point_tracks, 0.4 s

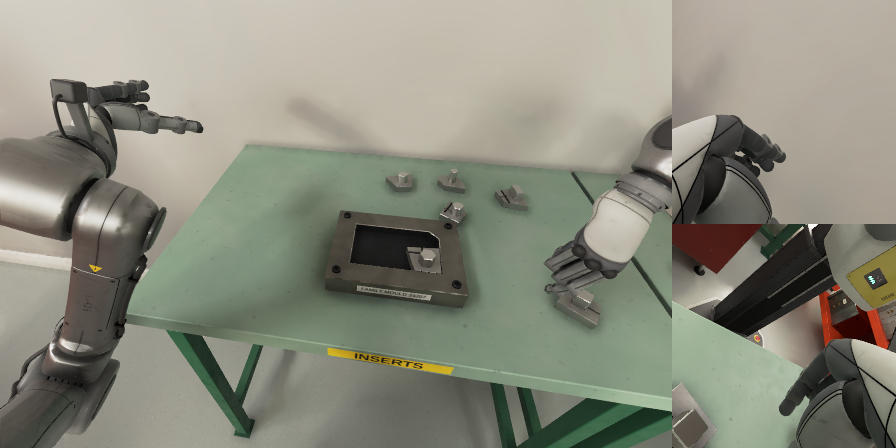R 359 83 511, -20 53 82, -61 59 -53, 23, tips 14 24 134, 16 78 136, 7 47 79, -11 44 71. L -255 -176 472, 51 -38 77, 82 49 -30, 104, tips 9 10 133, 25 -112 135, 7 -113 135, -11 -113 131. Base. Camera 488, 0 -74 -67
0: (629.1, 237.9, 0.412)
1: (560.2, 265.7, 0.522)
2: (554.0, 283.6, 0.499)
3: (0.014, 0.024, 0.134)
4: (0.016, 0.078, 0.136)
5: (0.007, 0.047, 0.079)
6: (-0.011, 0.044, 0.071)
10: (71.8, 114.9, 0.379)
11: (192.7, 121.8, 0.453)
12: (138.5, 90.2, 0.490)
13: (0.009, 0.010, 0.133)
14: (0.025, -0.112, 0.135)
15: (0.007, -0.113, 0.135)
16: (-0.011, -0.113, 0.131)
base: (0.000, 0.000, 0.000)

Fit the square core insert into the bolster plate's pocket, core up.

0: (682.6, 258.0, 0.401)
1: (607.3, 281.0, 0.513)
2: (597.5, 297.7, 0.494)
3: (0.015, 0.024, 0.134)
5: (0.007, 0.047, 0.081)
10: (72.1, 114.8, 0.379)
11: (193.0, 121.6, 0.453)
12: (138.6, 90.1, 0.490)
